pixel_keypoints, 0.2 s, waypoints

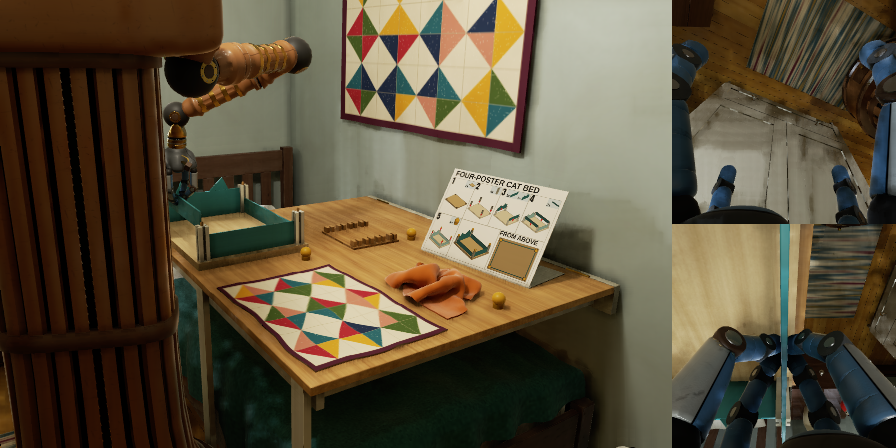R -525 -80 1912, -8 93 35, -97 -15 18, 6, tips 0 -14 176, 12 1 177, 1 12 177, -12 -2 176. L -1032 22 1978, -2 96 29, 98 -4 20, 195, tips 0 110 179, 110 0 179, 0 -110 179, -110 0 179. Base. Camera 645, 2 -96 -29

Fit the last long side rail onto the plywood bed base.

R341412501344465501339464500t505522484i469483476m490464471r524518482 L196458500234506500166510500 B500500500
